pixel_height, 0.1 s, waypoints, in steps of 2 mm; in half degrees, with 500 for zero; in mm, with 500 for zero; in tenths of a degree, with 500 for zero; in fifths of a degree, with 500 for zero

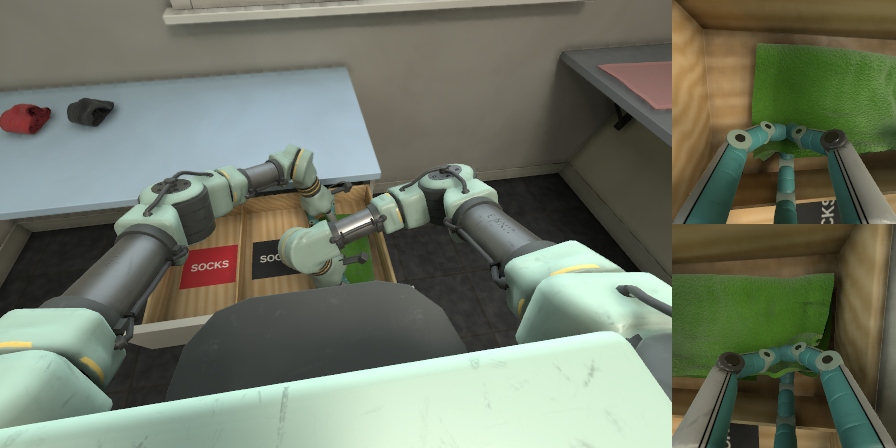R 9 665 270, 29 95 14, -35 24 -90, 5, tips 0 -11 145, 8 -3 142, -9 9 145. L -16 666 449, 32 95 -5, 59 -24 -77, 3, tips 0 8 145, 5 -1 143, -14 -4 147. Base. Head -8 56. Camera 1365, 0 83 55, 100 0 0

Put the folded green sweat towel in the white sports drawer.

R337278351499499500504t500488501i512510503m491501500 L328221351500500500502t500511501i511491502m498495499 B500500500 E499500
